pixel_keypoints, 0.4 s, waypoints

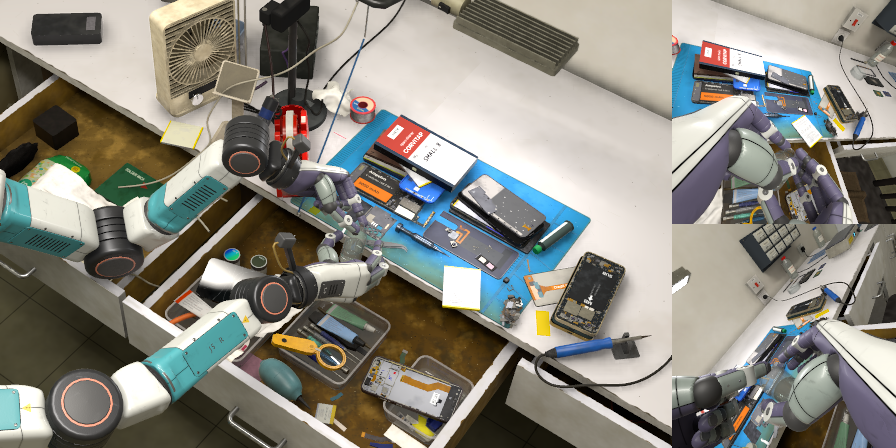R 35 31 1792, 22 -52 82, 95 30 -7, 50, tips 15 15 122, 21 80 123, 4 80 123, -12 81 120, -28 82 106. L 33 -1 1777, 54 84 3, -52 36 -78, 0, tips 15 -37 123, 16 -63 122, 7 -32 70, -8 -29 64, -17 -31 56. Camera 1521, 5 -64 -77

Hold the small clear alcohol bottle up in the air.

R505591500503520500538536500t500505500i500495500m500495500r500495500l500495501 L479403500t502484494i502513497m500500500r500500499l501500501
